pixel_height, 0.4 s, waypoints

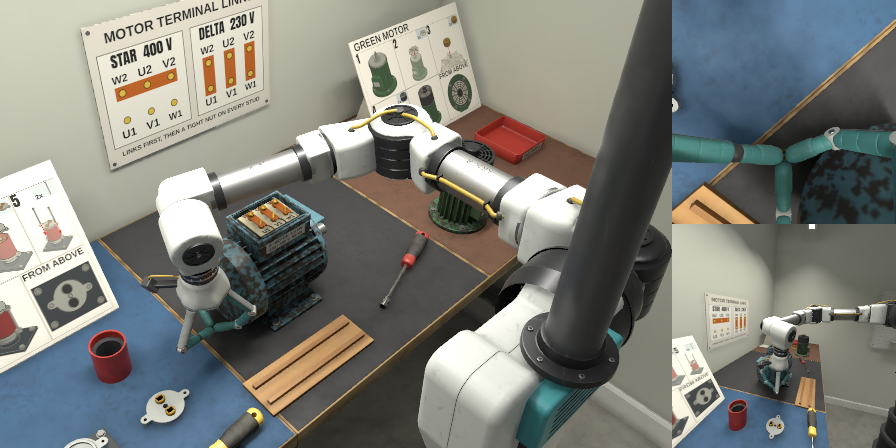R -173 917 761, 1 98 19, 43 -18 89, 4, tips 0 -8 166, 7 4 167, -7 4 167. Base. Camera 947, 3 65 76, 100 -5 0

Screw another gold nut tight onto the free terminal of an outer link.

R207278176494455494496t500505498i492495495m508496495 B500500500
